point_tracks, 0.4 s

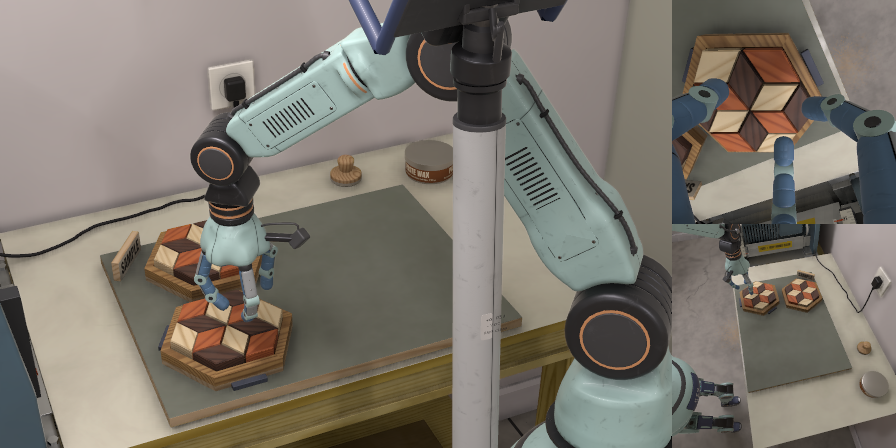R -134 110 1582, 3 82 57, -60 47 -65, 54, tips 0 -56 147, 22 12 147, -22 12 147. Base. Camera 1111, -1 -83 -55
0: (233.0, 231.2, 1.513)
1: (256.8, 287.1, 1.606)
2: (222.4, 314.4, 1.558)
3: (0.000, -0.056, 0.147)
4: (0.022, 0.012, 0.147)
5: (-0.022, 0.012, 0.147)
base: (0.000, 0.000, 0.000)

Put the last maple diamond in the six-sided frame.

0: (269.8, 202.5, 1.489)
1: (291.8, 261.9, 1.580)
2: (258.0, 288.4, 1.532)
4: (0.021, 0.012, 0.147)
